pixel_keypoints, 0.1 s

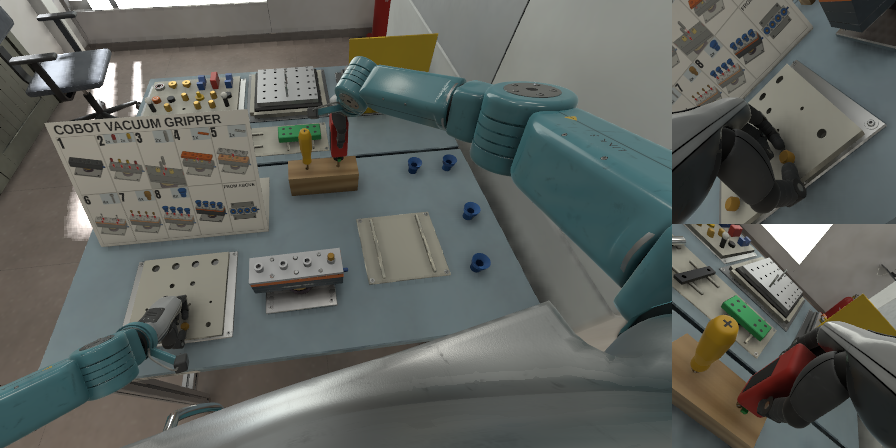R 8 -220 752, -2 56 83, -14 -82 55, 35, tips 17 19 124, 24 70 125, 7 70 125. L -323 220 647, 0 56 83, 13 82 -56, 11, tips 18 -29 106, 17 -65 107, 6 -43 74. Base. Head -17 56. Camera 673, 0 -56 -83

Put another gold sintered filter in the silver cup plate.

R504301500504376505501359495t500505499i499498499m500498500 L322624500348660503350644497t500495500i501505500m500500500 E501500
